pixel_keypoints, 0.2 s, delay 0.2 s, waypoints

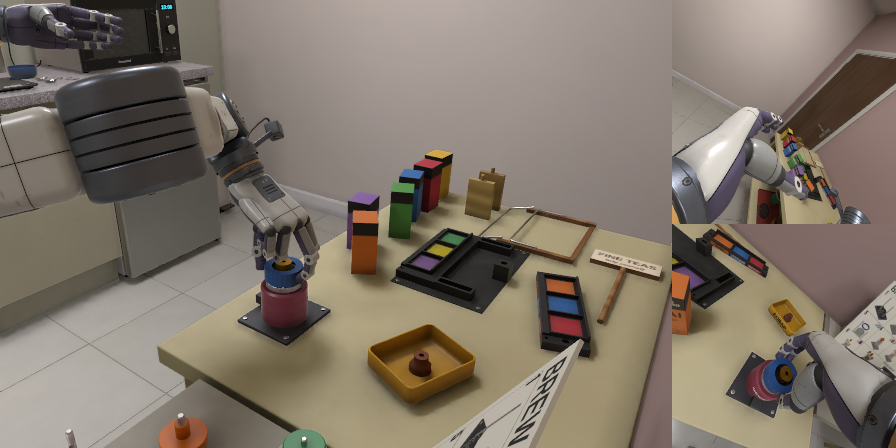R -75 60 778, -1 91 42, 82 25 -51, 49, tips 0 15 123, 29 76 126, 9 82 126, -9 40 58, -22 40 53. L -417 -336 913, 93 30 -20, -33 44 -83, 96, tips 15 12 123, 21 -106 124, 4 -106 125, -13 -107 122, -28 -104 102. Camera 471, 2 -91 -42

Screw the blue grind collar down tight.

R445446495423548504472576486t511487501i496516500m499511500r499501505l501498503 L200183499232215498279200499
